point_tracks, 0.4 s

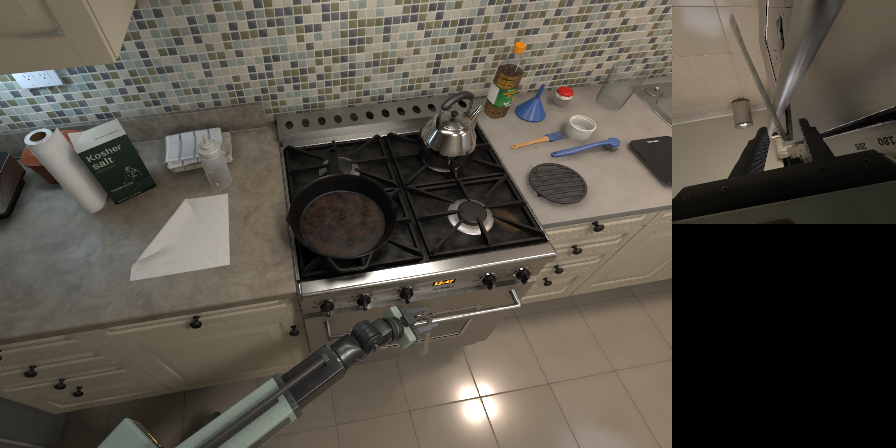R 280 288 1153, 78 -3 63, -44 -74 51, 45. Camera 1857, -1 -60 -80
0: (400.3, 325.3, 1.078)
1: (432.8, 326.7, 1.137)
2: (420.8, 308.3, 1.170)

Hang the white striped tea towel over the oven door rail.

0: (386.5, 335.4, 1.057)
1: (421.2, 335.5, 1.113)
2: (409.2, 316.4, 1.146)
